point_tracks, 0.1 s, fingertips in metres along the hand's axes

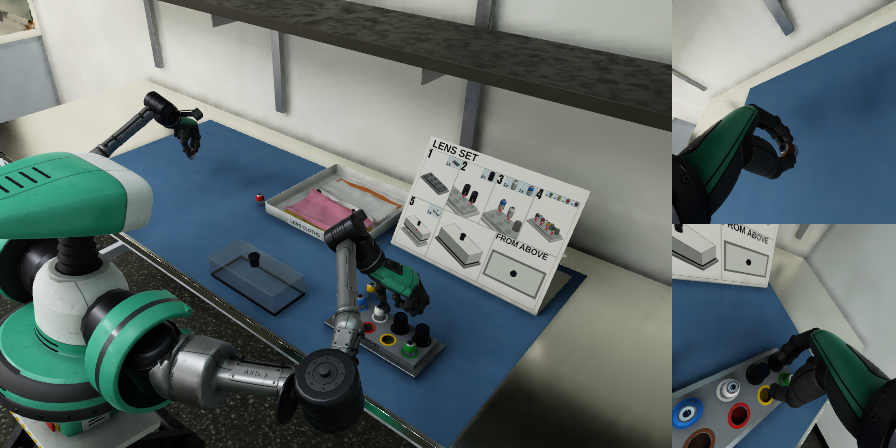R 132 173 1191, 5 83 56, 99 2 -11, 38, tips 15 20 124, 24 74 125, 7 74 125, -10 40 66, -21 39 60. L -441 -225 1760, 1 81 59, -23 58 -78, 16, tips 15 -30 124, 24 -60 125, 6 -63 125, -10 -43 56, -22 -42 51. Base. Camera 906, 0 -83 -55
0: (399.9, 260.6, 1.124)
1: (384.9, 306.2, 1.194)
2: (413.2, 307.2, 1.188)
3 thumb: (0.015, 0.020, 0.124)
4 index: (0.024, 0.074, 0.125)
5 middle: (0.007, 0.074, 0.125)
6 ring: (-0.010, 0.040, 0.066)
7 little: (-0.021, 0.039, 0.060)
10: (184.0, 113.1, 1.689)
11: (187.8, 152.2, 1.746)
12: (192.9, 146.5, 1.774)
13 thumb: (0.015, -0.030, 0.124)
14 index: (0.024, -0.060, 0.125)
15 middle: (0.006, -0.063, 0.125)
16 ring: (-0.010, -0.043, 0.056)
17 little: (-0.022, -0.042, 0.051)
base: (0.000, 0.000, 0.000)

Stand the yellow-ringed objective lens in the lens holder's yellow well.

0: (389.6, 245.8, 1.166)
1: (374.5, 291.5, 1.234)
2: (404.0, 290.5, 1.232)
3 thumb: (0.015, 0.018, 0.124)
4 index: (0.024, 0.075, 0.125)
5 middle: (0.007, 0.075, 0.125)
10: (184.0, 113.1, 1.689)
11: (188.9, 150.9, 1.752)
12: (191.9, 147.6, 1.769)
13 thumb: (0.016, -0.041, 0.121)
14 index: (0.022, -0.053, 0.123)
15 middle: (0.006, -0.058, 0.124)
16 ring: (-0.010, -0.043, 0.055)
17 little: (-0.021, -0.041, 0.051)
